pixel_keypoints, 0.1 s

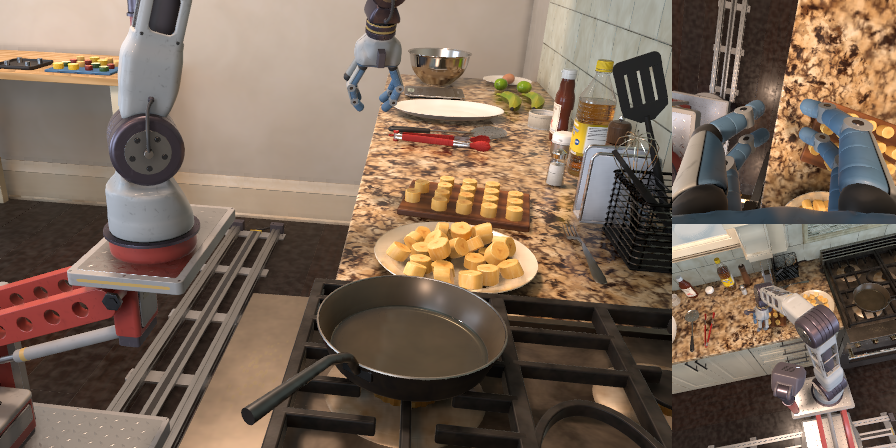R 76 -262 1321, -7 74 67, 99 0 10, 37, tips 18 -28 146, 18 26 146, -18 26 146, -18 -26 146. Base. Camera 1398, 3 -92 -40

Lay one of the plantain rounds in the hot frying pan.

R550250485531326493561329485t500499500i500502500m500502500r500498500
